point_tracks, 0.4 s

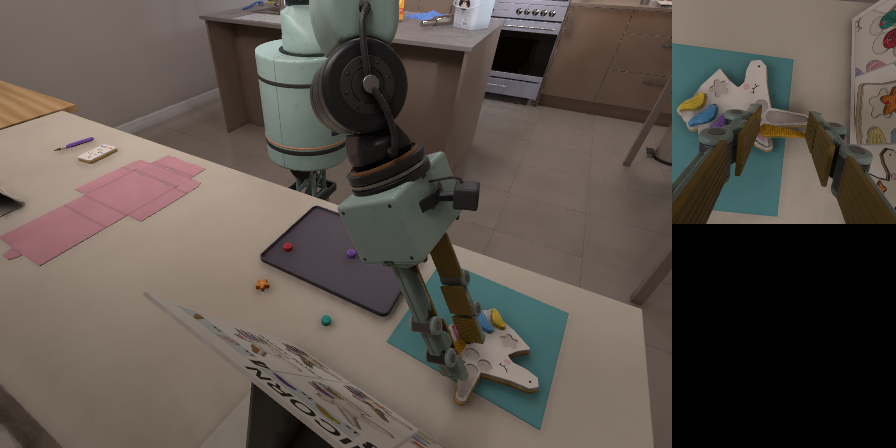R 160 155 468, 42 86 29, -59 50 -63, 52. Camera 486, 0 -78 -62
0: (426.6, 266.1, 0.432)
1: (467.7, 323.3, 0.491)
2: (447.1, 362.7, 0.445)

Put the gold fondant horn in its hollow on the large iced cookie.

0: (439.3, 285.8, 0.427)
1: (481.3, 341.4, 0.483)
2: (465.6, 381.0, 0.439)
